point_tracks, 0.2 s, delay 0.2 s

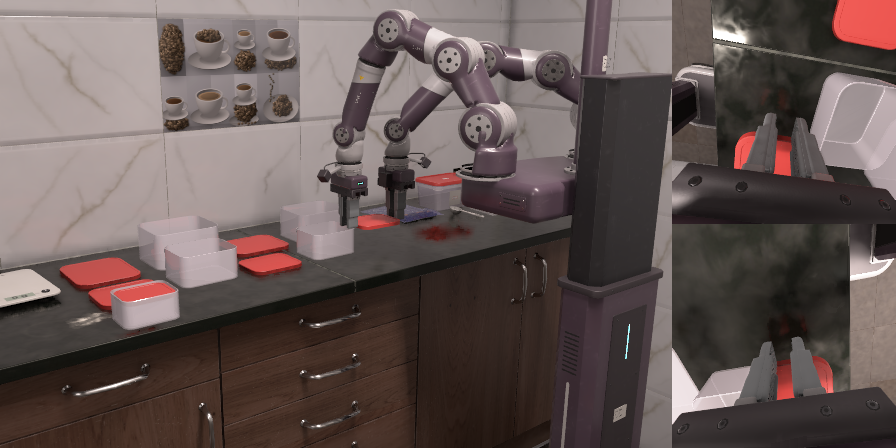R 157 -26 1901, 0 97 25, 58 20 -79, 20. L 32 -5 1815, 0 96 27, -58 -22 79, 20. Base. Camera 1411, 0 -97 -25
0: (395.2, 168.1, 1.871)
1: (389.6, 211.6, 1.916)
2: (399.4, 214.5, 1.885)
10: (347.9, 174.1, 1.783)
11: (343.1, 219.1, 1.831)
12: (352.5, 222.5, 1.800)
base: (0.000, 0.000, 0.000)

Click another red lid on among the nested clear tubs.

0: (394.4, 167.2, 1.868)
1: (387.7, 210.9, 1.912)
2: (397.6, 213.8, 1.881)
10: (349.1, 174.2, 1.784)
11: (345.1, 219.3, 1.833)
12: (354.6, 222.5, 1.802)
base: (0.001, 0.004, 0.000)
